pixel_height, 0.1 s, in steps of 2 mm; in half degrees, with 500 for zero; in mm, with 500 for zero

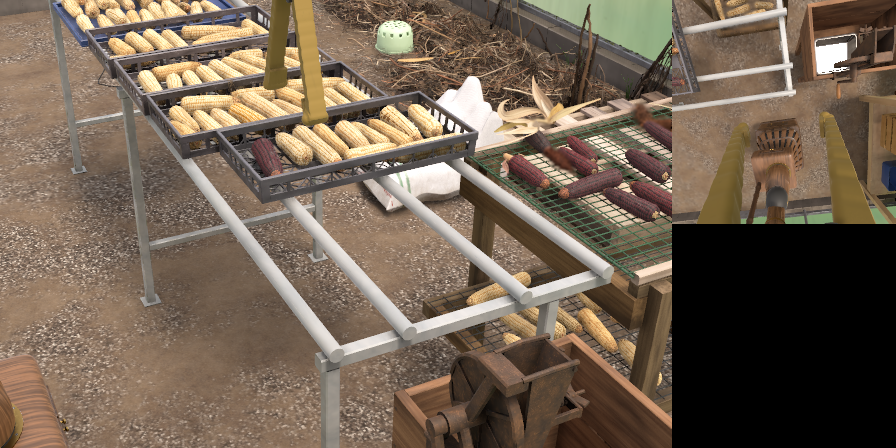R -68 616 1444, 0 100 0, 44 0 -90, 140. Camera 1923, 0 51 86, 100 0 0

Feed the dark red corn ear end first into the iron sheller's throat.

R292097651500500500460
